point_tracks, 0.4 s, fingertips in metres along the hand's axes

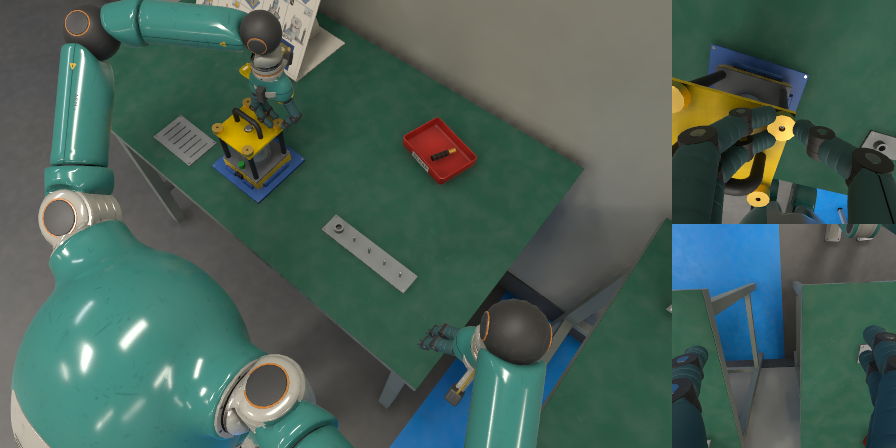R 202 223 739, 2 44 90, -76 -57 30, 126, tips 0 -75 146, 12 74 147, -12 74 147. L -124 -220 1032, 2 46 89, 89 40 -22, 13, tips 0 16 144, 12 -14 145, -12 -14 145. Base. Camera 968, -2 -46 -89
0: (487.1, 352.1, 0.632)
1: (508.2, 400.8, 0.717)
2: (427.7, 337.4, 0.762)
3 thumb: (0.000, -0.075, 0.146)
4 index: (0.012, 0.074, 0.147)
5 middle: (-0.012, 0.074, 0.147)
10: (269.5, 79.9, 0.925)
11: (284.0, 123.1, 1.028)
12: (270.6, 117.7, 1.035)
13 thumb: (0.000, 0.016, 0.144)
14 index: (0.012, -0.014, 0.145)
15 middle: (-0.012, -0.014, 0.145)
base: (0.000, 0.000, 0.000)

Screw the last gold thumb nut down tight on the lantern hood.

0: (487.0, 352.3, 0.632)
1: (508.1, 400.9, 0.717)
2: (427.6, 337.5, 0.762)
10: (268.8, 80.6, 0.924)
11: (277.5, 124.4, 1.027)
12: (275.9, 117.2, 1.036)
13 thumb: (0.000, 0.000, 0.137)
14 index: (0.012, -0.002, 0.141)
15 middle: (-0.012, -0.002, 0.140)
